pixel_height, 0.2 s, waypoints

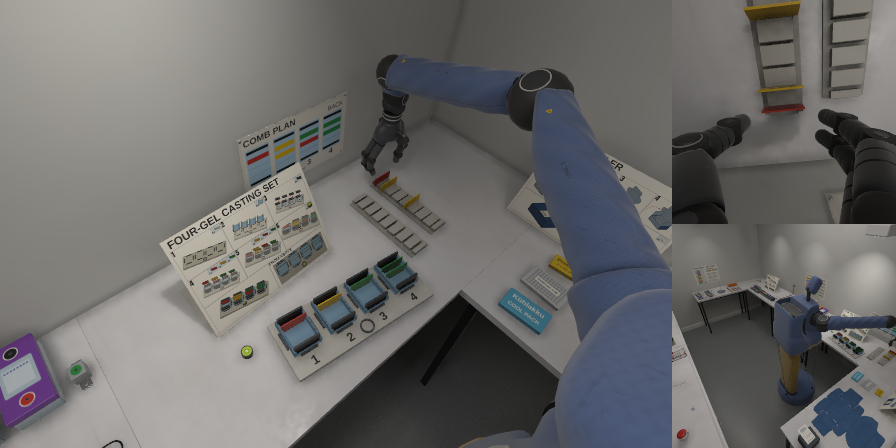R 209 903 1037, 0 100 -2, -85 -1 -53, 88, tips 0 -56 177, 15 54 178, -15 55 178. Base. Camera 1001, 4 77 64, 100 -5 0

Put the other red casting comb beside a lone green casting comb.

R382164083502500500501t500499500i500501501m500500500 B500500500
